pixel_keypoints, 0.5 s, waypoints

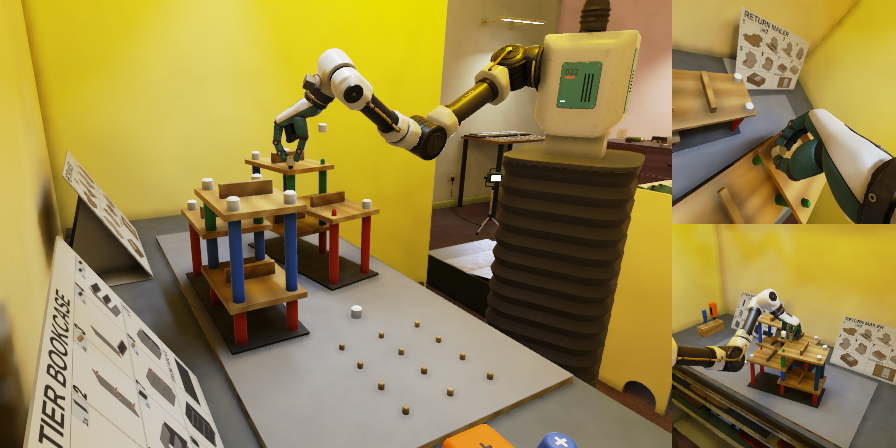R -106 -161 1068, -2 95 31, -93 -13 34, 13, tips 15 34 124, 23 61 125, 5 61 125, -10 43 56, -22 42 51. Base. Camera 450, 1 -96 -30

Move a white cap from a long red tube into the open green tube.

R454323502459402504451401500t502523491i498488496m500489495r500500500l500500500 B500500500
